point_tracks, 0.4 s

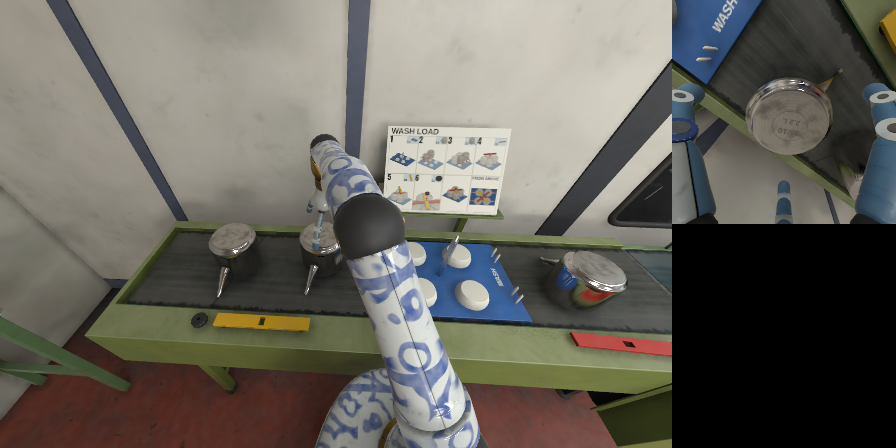R -26 6 757, 0 74 68, -98 12 -13, 142, tips 0 -95 138, 82 47 139, -82 47 139. Base. Camera 705, 0 -74 -68
0: (325.5, 193.5, 0.676)
1: (351.9, 221.8, 0.768)
2: (300.4, 228.4, 0.746)
3: (0.000, -0.095, 0.138)
4: (0.082, 0.047, 0.139)
5: (-0.082, 0.047, 0.139)
base: (0.000, 0.000, 0.000)

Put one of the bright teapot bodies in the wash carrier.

0: (319.1, 191.8, 0.681)
1: (346.2, 220.0, 0.773)
2: (294.9, 226.2, 0.753)
3: (0.000, -0.095, 0.139)
4: (0.082, 0.047, 0.138)
5: (-0.082, 0.047, 0.138)
